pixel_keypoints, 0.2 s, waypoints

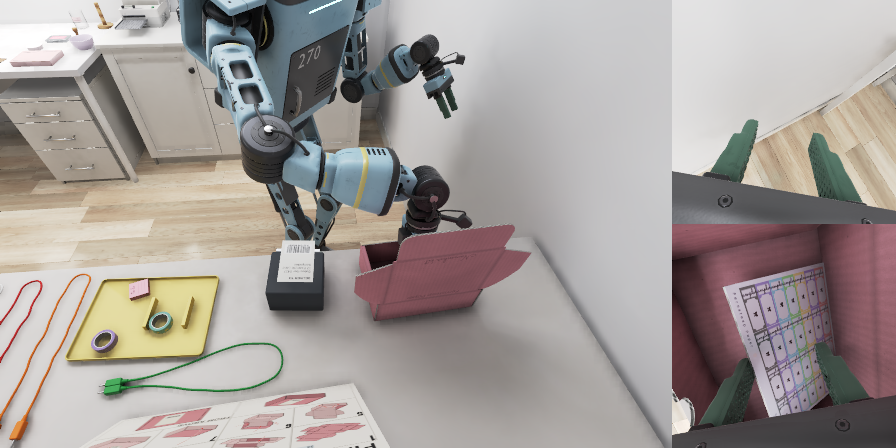R 181 106 769, 3 84 54, 16 53 -83, 60. L 378 -375 1127, 50 79 35, -57 61 -56, 50. Base. Camera 693, 1 -67 -74

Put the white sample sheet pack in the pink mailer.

R584512509572555514582589528 L598279500 B500500500
